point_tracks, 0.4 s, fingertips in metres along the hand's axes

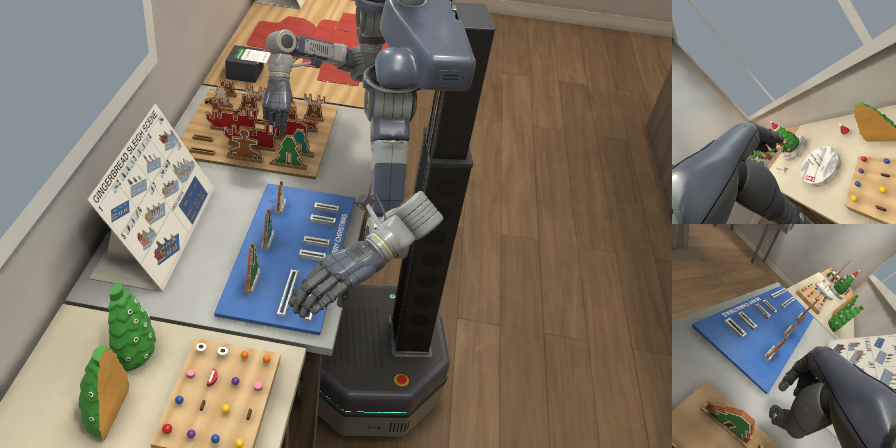R -152 -274 2062, -6 76 65, -1 65 -76, 11, tips 15 28 124, 16 65 125, 6 44 74, -10 40 66, -21 39 59. L -30 140 1296, -44 83 35, 68 6 73, 96, tips 15 12 123, 21 -106 124, 4 -106 125, -13 -107 122, -28 -104 102. Base. Camera 2128, 6 -75 -66
0: (282.3, 90.2, 1.984)
1: (282.1, 124.1, 2.074)
2: (281.3, 130.0, 2.050)
3 thumb: (0.015, 0.028, 0.124)
4 index: (0.016, 0.065, 0.125)
5 middle: (0.006, 0.044, 0.074)
6 ring: (-0.010, 0.040, 0.066)
7 little: (-0.021, 0.039, 0.059)
10: (348.5, 246.7, 1.254)
11: (340.4, 300.6, 1.338)
12: (295.0, 301.8, 1.254)
13 thumb: (0.015, 0.012, 0.123)
14 index: (0.021, -0.106, 0.124)
15 middle: (0.004, -0.106, 0.125)
16 ring: (-0.013, -0.107, 0.122)
17 little: (-0.028, -0.104, 0.102)
base: (0.000, 0.000, 0.000)

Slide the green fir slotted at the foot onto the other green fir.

0: (283.7, 90.3, 2.019)
1: (284.2, 123.3, 2.110)
2: (281.9, 129.1, 2.087)
4 index: (0.015, 0.065, 0.125)
10: (348.4, 246.5, 1.254)
11: (340.3, 300.4, 1.338)
12: (294.9, 301.7, 1.254)
